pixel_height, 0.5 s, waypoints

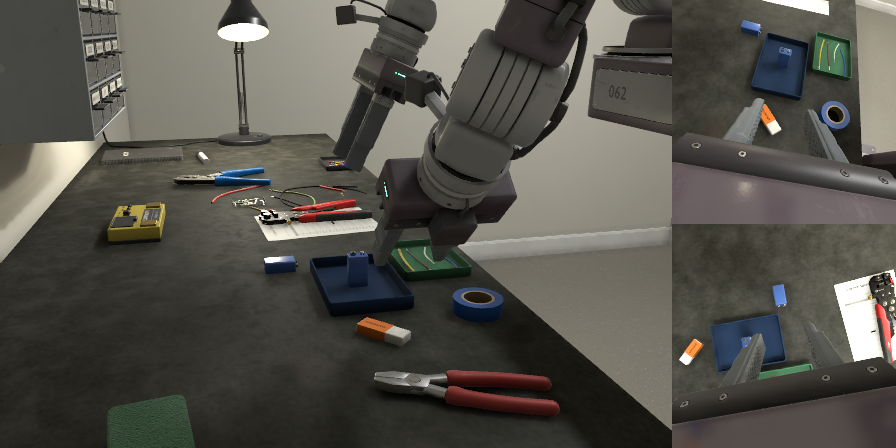R 18 174 859, -40 92 -2, -24 -8 97, 54. L 78 227 616, -15 71 69, 98 1 21, 54. Camera 344, 0 31 95, 100 1 0

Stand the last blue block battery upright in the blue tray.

R303218078485501534500 L472254154500501499500
